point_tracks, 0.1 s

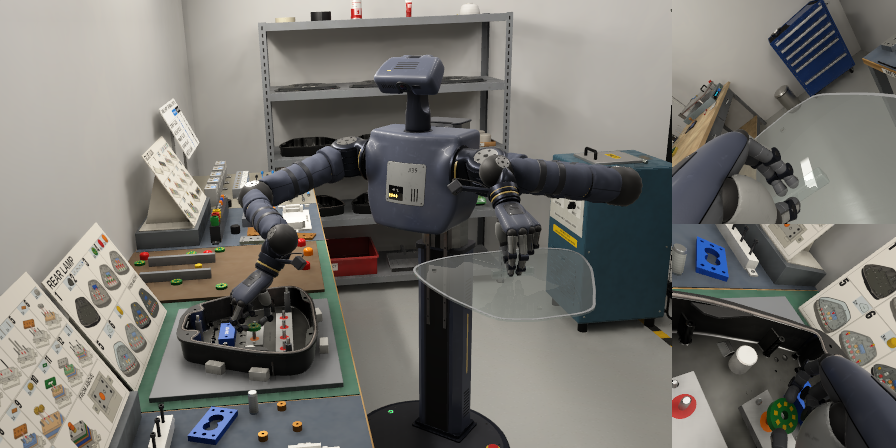R -194 246 1571, 4 96 29, -82 20 -54, 16, tips 17 25 107, 18 67 107, 6 45 62, -10 42 56, -22 42 51. L 362 90 1379, 7 99 11, -14 -10 98, 7, tips 16 -36 124, 24 -58 125, 7 -58 126, -10 -43 56, -22 -42 51. Base. Camera 734, -4 -96 -29
0: (247.8, 280.7, 1.535)
1: (258.7, 326.4, 1.580)
2: (245.0, 330.8, 1.561)
3: (0.017, 0.025, 0.107)
4: (0.018, 0.067, 0.107)
5: (0.006, 0.045, 0.062)
6: (-0.010, 0.042, 0.056)
7: (-0.022, 0.042, 0.051)
10: (509.3, 208.9, 1.366)
11: (509.2, 266.0, 1.393)
12: (514.5, 268.2, 1.366)
13: (0.016, -0.036, 0.124)
14: (0.024, -0.058, 0.125)
15: (0.007, -0.058, 0.126)
16: (-0.010, -0.043, 0.056)
17: (-0.022, -0.042, 0.051)
base: (0.000, 0.000, 0.000)

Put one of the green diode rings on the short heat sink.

0: (247.8, 283.1, 1.538)
1: (255.7, 329.6, 1.578)
2: (247.9, 332.1, 1.567)
3: (0.018, 0.032, 0.104)
4: (0.019, 0.059, 0.104)
6: (-0.011, 0.042, 0.056)
7: (-0.021, 0.041, 0.051)
10: (509.1, 207.8, 1.367)
11: (509.7, 265.2, 1.390)
12: (513.6, 266.8, 1.370)
13: (0.017, -0.055, 0.116)
14: (0.022, -0.048, 0.122)
15: (0.006, -0.048, 0.121)
16: (-0.010, -0.043, 0.055)
17: (-0.021, -0.041, 0.052)
